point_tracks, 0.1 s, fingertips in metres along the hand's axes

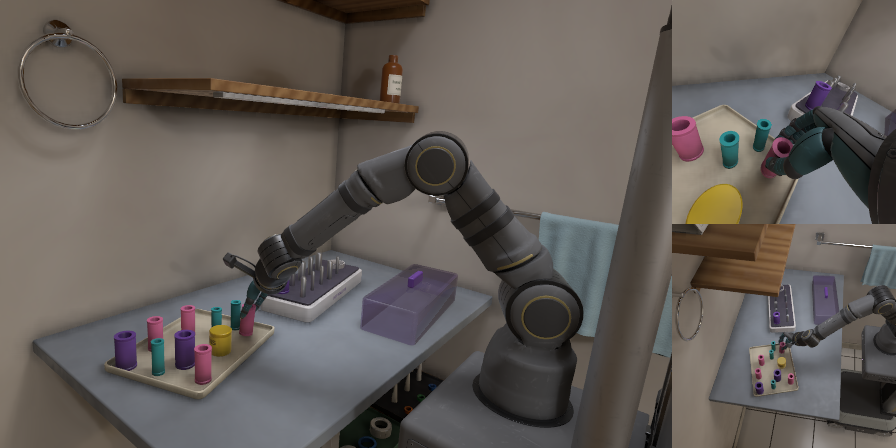R -186 180 932, -51 82 28, 18 -22 96, 22, tips 13 21 104, 18 54 106, 3 57 105. Base. Camera 466, 6 -97 -23
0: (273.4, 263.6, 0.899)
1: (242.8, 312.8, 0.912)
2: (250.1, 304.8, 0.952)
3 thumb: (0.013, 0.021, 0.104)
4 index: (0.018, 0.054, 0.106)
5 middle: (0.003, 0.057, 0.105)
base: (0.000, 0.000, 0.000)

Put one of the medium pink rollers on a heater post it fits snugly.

0: (281.8, 244.4, 0.905)
1: (252.7, 291.9, 0.927)
2: (257.5, 287.4, 0.953)
3 thumb: (0.014, 0.033, 0.101)
4 index: (0.018, 0.045, 0.103)
5 middle: (0.003, 0.054, 0.104)
